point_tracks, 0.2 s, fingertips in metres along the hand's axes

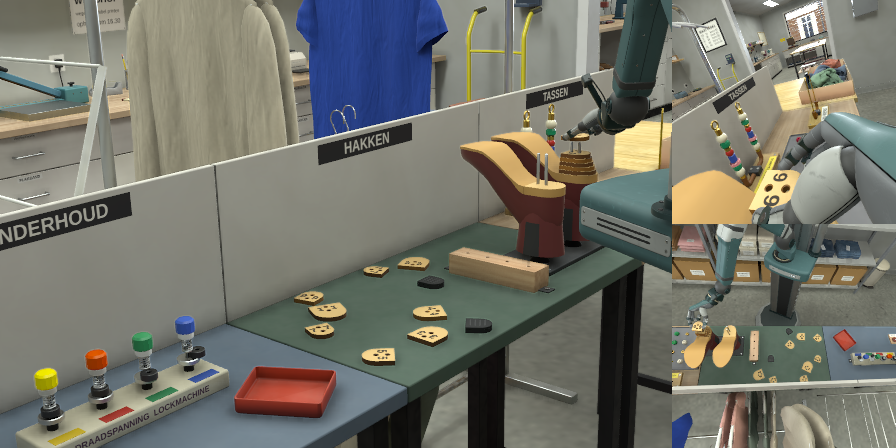R 518 -194 1973, -55 33 77, 74 -22 63, 28, tips 15 16 125, 15 74 126, 7 43 68. Base. Camera 1440, -4 -96 -28
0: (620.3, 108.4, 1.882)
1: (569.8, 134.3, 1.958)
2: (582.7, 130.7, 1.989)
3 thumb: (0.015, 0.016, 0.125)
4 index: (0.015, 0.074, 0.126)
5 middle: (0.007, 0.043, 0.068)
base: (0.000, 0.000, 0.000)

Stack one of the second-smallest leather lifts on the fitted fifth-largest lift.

0: (619.1, 107.0, 1.884)
1: (571.7, 134.5, 1.964)
2: (580.2, 131.6, 1.985)
3 thumb: (0.016, 0.021, 0.124)
4 index: (0.015, 0.069, 0.125)
5 middle: (0.007, 0.043, 0.067)
